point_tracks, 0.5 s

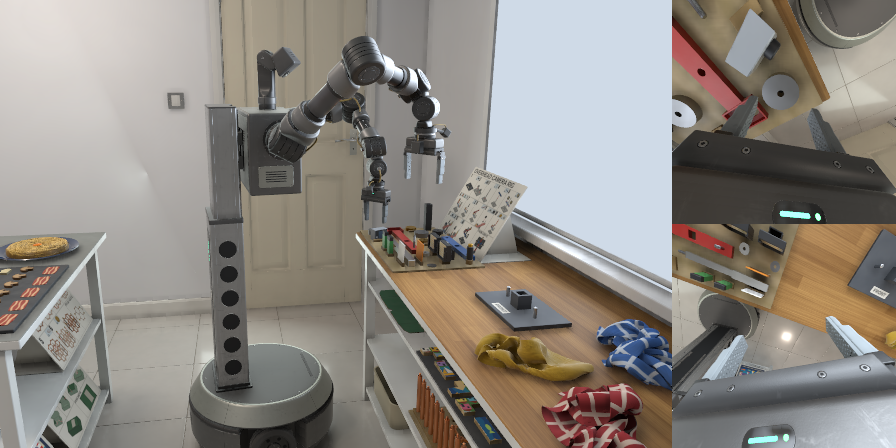R 268 -145 1733, -1 97 26, 70 19 -69, 110. L 158 -21 2245, 0 97 26, -82 -15 55, 71. Base. Camera 629, 0 -97 -26
0: (423.7, 137.1, 1.703)
1: (405.3, 173.5, 1.778)
2: (439.4, 178.9, 1.689)
10: (375.1, 188.2, 2.213)
11: (364.8, 216.1, 2.270)
12: (384.3, 219.4, 2.219)
base: (0.000, 0.000, 0.000)

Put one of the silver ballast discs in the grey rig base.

0: (423.7, 137.1, 1.702)
1: (405.4, 173.6, 1.778)
2: (439.4, 179.0, 1.688)
10: (375.8, 189.7, 2.203)
11: (365.5, 217.6, 2.259)
12: (385.0, 221.0, 2.209)
